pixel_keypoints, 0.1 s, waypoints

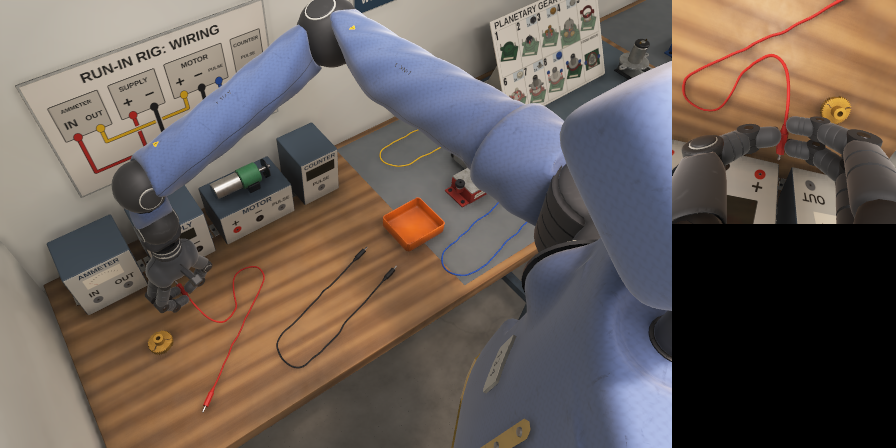R -333 154 1234, -2 59 81, -69 58 -44, 4, tips 0 -15 159, 15 12 160, -15 12 160. Base. Camera 1142, -3 -62 -79

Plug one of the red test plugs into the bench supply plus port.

R334546561349583555343590559t500502498i500498499m500498499 B500500500
